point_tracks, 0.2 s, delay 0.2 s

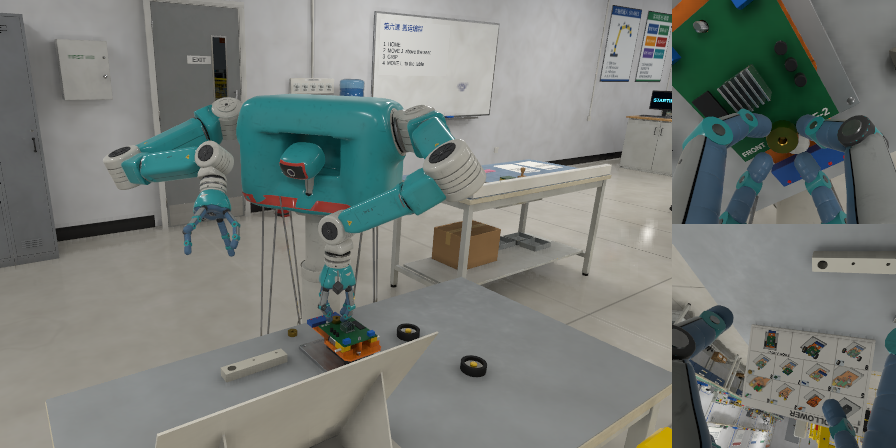R -274 49 1092, 4 94 -35, 96 -14 -25, 96, tips 0 -55 123, 96 0 109, 0 55 123, -93 0 112. L 1 210 1174, -2 95 30, -70 20 -69, 30, tips 0 22 123, 22 0 123, 0 -21 123, -21 0 123. Base. Camera 1498, 2 -95 -30
0: (212.0, 195.2, 1.134)
1: (186.2, 248.9, 1.107)
2: (233.6, 242.2, 1.078)
3: (0.000, -0.055, 0.123)
4: (0.096, 0.000, 0.109)
5: (0.000, 0.055, 0.123)
6: (-0.093, 0.000, 0.112)
10: (336.4, 265.2, 1.137)
11: (327.9, 316.2, 1.156)
12: (342.7, 309.3, 1.191)
13: (0.000, 0.022, 0.123)
14: (0.022, 0.000, 0.123)
15: (0.000, -0.021, 0.123)
16: (-0.021, 0.000, 0.123)
base: (0.000, 0.000, 0.000)

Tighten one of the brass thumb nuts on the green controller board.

0: (212.0, 195.2, 1.134)
1: (186.1, 248.9, 1.107)
2: (233.8, 242.2, 1.078)
6: (-0.097, 0.000, 0.108)
10: (336.4, 268.0, 1.140)
11: (327.9, 318.8, 1.159)
12: (342.7, 311.8, 1.193)
15: (0.000, -0.022, 0.124)
